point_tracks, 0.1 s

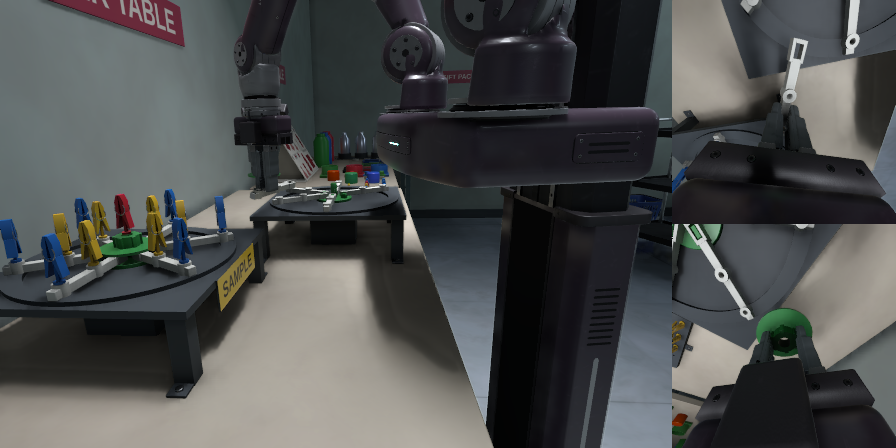R -178 -138 986, 3 96 28, -74 21 -64, 34. L -128 -74 744, 3 97 26, 89 9 -44, 10. Base. Camera 291, -3 -96 -27
0: (258.5, 116.7, 0.952)
1: (272.0, 165.6, 1.003)
2: (253.2, 168.3, 0.969)
10: (261.0, 116.9, 0.713)
11: (272.8, 183.9, 0.738)
12: (259.4, 183.1, 0.751)
base: (0.000, 0.000, 0.000)

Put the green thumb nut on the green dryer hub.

0: (258.4, 116.5, 0.952)
1: (265.9, 166.3, 0.992)
2: (259.2, 167.3, 0.979)
10: (260.9, 116.8, 0.713)
11: (268.5, 184.0, 0.736)
12: (263.3, 182.8, 0.752)
